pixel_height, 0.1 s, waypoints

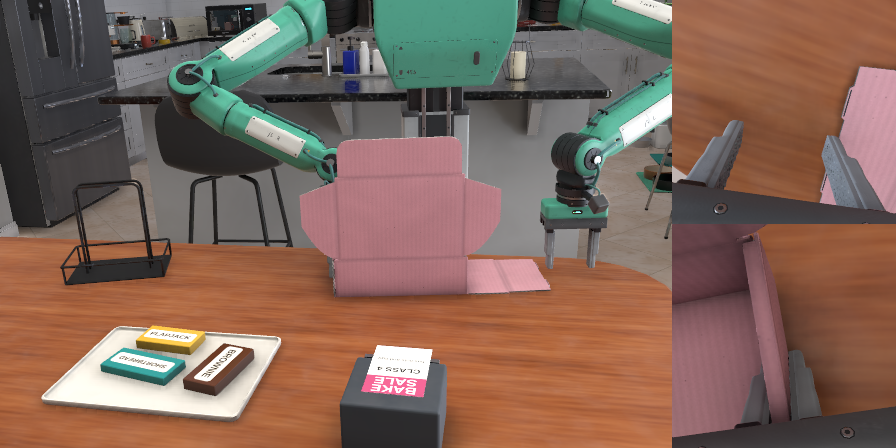R -21 522 1191, -3 89 -45, -100 0 6, 9. L 423 509 1168, 1 100 0, -100 1 7, 66. Base. Camera 542, -2 33 94, 100 5 0

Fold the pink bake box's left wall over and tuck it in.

R336274015497500501498 L564270009 B500500500
